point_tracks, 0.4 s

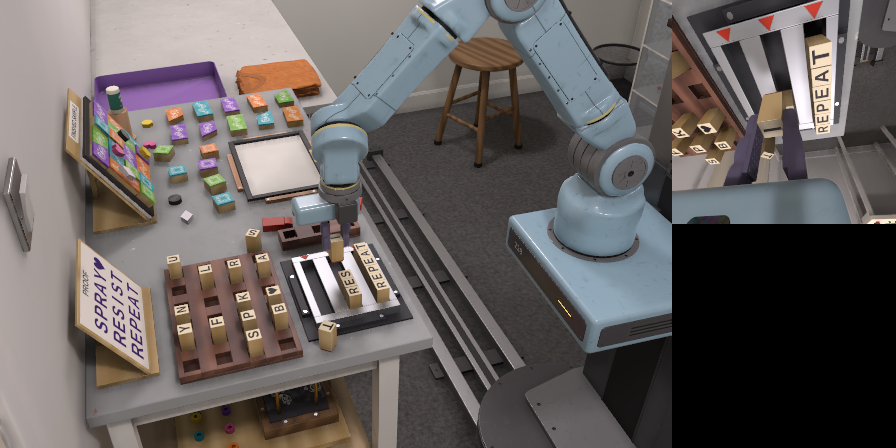R 9 24 1185, 2 81 58, 96 -18 21, 20. Base. Camera 794, -3 -81 -58
0: (339.0, 176.2, 1.115)
1: (328.9, 239.6, 1.181)
2: (352.0, 235.1, 1.189)
base: (0.000, 0.000, 0.000)

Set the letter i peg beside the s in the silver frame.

0: (345.0, 180.7, 1.117)
1: (340.6, 242.6, 1.184)
2: (352.1, 240.4, 1.189)
